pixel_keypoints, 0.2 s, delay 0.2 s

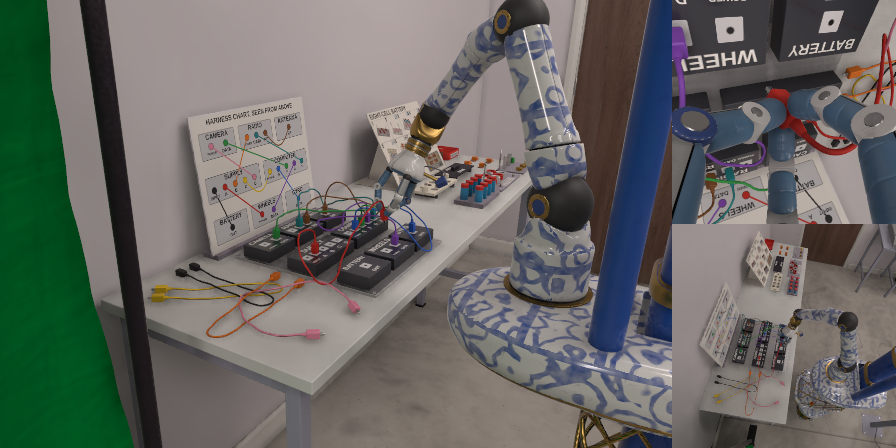R 122 -35 1331, -44 89 13, -73 -27 -62, 7, tips 0 -7 144, 12 4 146, -13 5 146. Base. Camera 1375, 0 -94 -34

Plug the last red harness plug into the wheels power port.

R577447535555511522550507526t500507496i476493485m523493486 B500500500
